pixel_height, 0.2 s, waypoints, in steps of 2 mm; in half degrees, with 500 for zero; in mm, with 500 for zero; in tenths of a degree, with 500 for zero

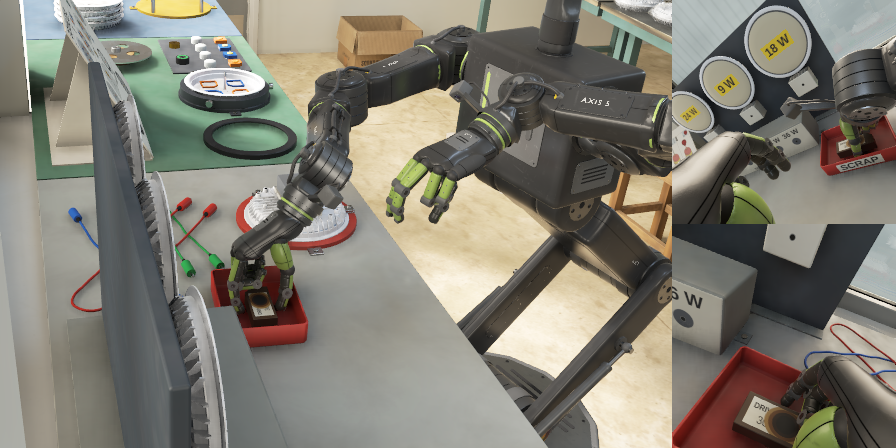R -53 736 1083, 8 95 -31, -97 0 -25, 29, tips 14 17 124, 15 77 125, 7 43 74, -10 41 63, -22 40 58. L 162 580 1109, -28 95 -16, 76 32 57, 66, tips 15 -6 124, 24 -87 126, 6 -88 125, -10 -40 66, -21 -40 59. Base. Camera 1556, 4 48 88, 100 -8 0

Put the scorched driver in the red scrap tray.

R259302411500500500502t500498500i500502500m500500500r500500502l501500501 L416212488500500500499t500500500i500500500m500500500r500500500l499500500
